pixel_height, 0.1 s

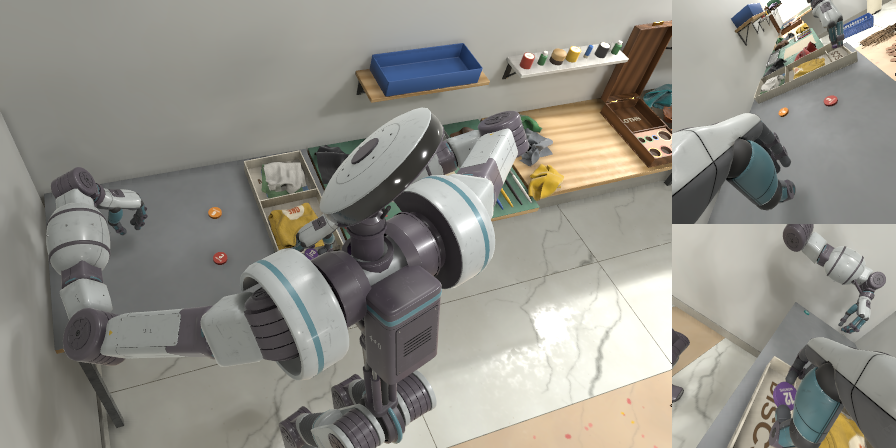R 76 1470 1022, -4 100 0, -95 -4 -33, 22, tips 24 29 133, 25 87 135, 8 55 84. L -469 1424 1055, -4 100 -4, -74 -6 -67, 22, tips 21 -37 153, 30 -79 155, 6 -79 154. Base. Camera 1531, 8 78 61, 99 -10 0

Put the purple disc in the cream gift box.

R310255061500513500496t500502499i500497499m500500500 L128226107500500500501t500500500i500500500m500500500 B500500500
